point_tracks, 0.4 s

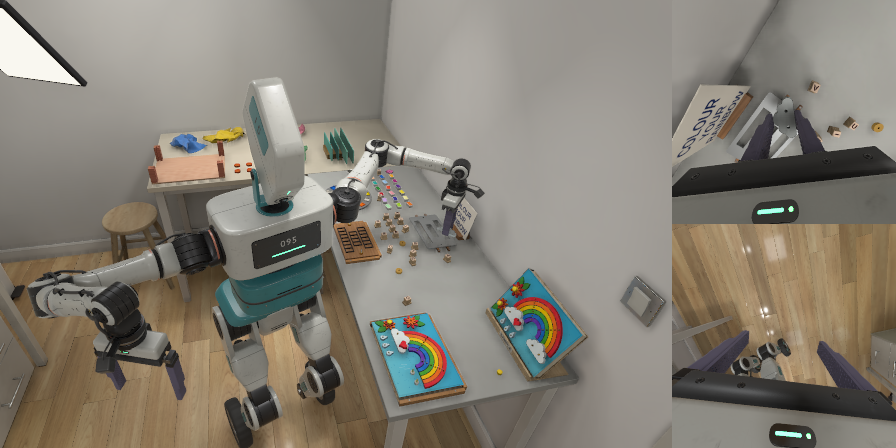R -398 349 917, -2 80 59, -99 -11 12, 128. L 428 18 1636, -2 80 60, -52 50 -69, 39. Base. Camera 1064, 2 -81 -59
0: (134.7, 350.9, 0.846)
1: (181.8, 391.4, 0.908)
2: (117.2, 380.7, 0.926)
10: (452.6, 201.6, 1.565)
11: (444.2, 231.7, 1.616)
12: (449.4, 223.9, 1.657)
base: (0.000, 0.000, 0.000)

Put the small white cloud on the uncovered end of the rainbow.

0: (134.6, 350.9, 0.846)
1: (181.7, 391.4, 0.908)
2: (117.1, 380.7, 0.926)
10: (450.3, 213.4, 1.504)
11: (441.5, 243.3, 1.559)
12: (447.3, 236.9, 1.591)
